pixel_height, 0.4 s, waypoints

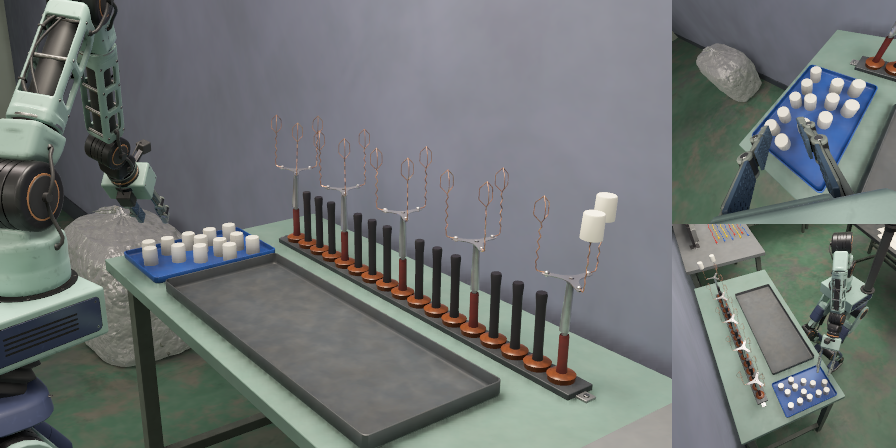R -434 563 1767, 10 72 69, 99 0 -14, 46. Base. Camera 696, -1 32 95, 100 2 0

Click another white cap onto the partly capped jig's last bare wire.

R145226100501496500500
